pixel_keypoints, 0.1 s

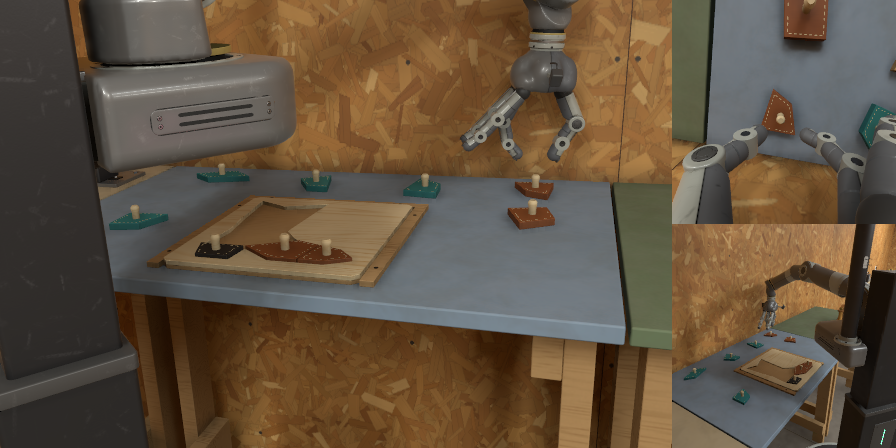R 361 -136 1267, -2 95 32, -99 -5 10, 43, tips 0 -34 176, 30 122 160, 0 32 178, -30 122 160. Base. Camera 366, -5 -95 -31

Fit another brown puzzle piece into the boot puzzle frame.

R704286500714386500679385500t500500500i500504496m500500500r500504496 B499500499
